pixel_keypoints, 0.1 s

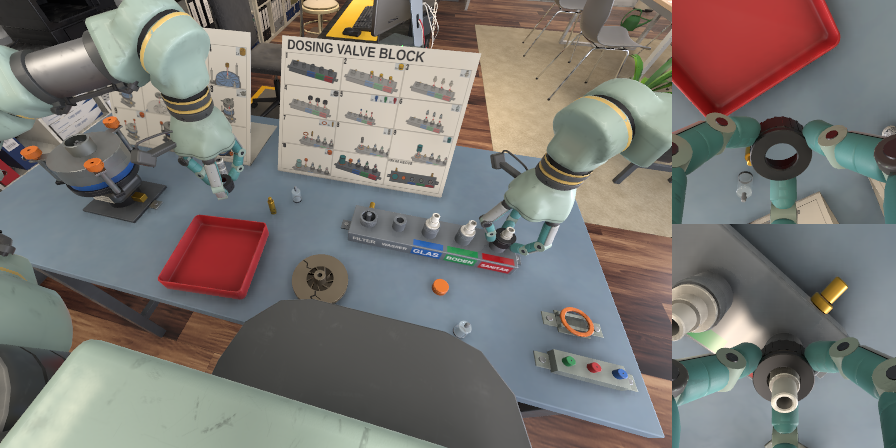R 320 23 517, 0 61 79, 100 5 -3, 32, tips 0 -24 146, 21 11 146, -20 13 146. L -215 -80 511, -8 55 83, -98 -20 4, 31, tips 0 22 146, 22 -12 146, -21 -12 146. Base. Head 14 52. Camera 489, 0 -61 -79

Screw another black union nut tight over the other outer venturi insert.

R705450500657509513677525488t500518492i475488486m523485487 L363354500376432499394438501t499486493i481510490m521512489 B500500500
